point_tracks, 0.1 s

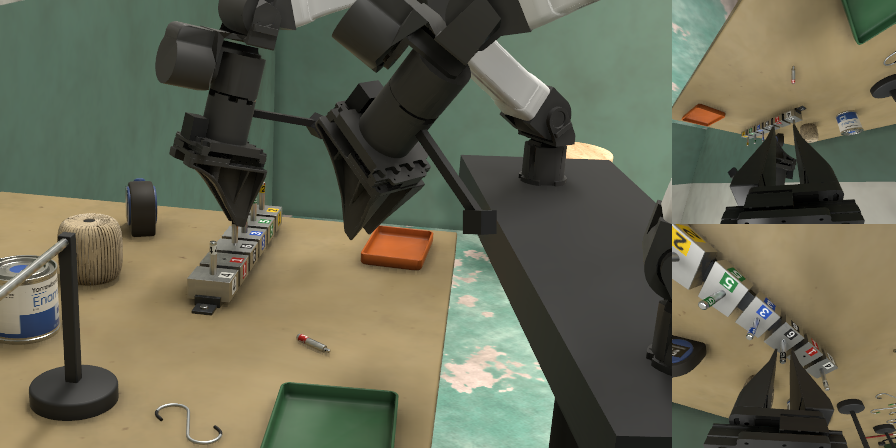R -120 -11 1233, -24 95 19, 50 30 -81, 18. L 27 2 999, -48 58 65, -69 20 -69, 24. Camera 461, 4 -95 -32
0: (259.8, 119.5, 1.210)
1: (231.0, 209.5, 1.249)
2: (243.9, 218.4, 1.218)
10: (426.8, 149.3, 0.920)
11: (346.7, 229.6, 0.984)
12: (376.3, 220.7, 1.014)

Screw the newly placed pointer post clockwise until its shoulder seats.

0: (255.0, 116.9, 1.216)
1: (225.7, 209.3, 1.243)
2: (249.3, 216.5, 1.223)
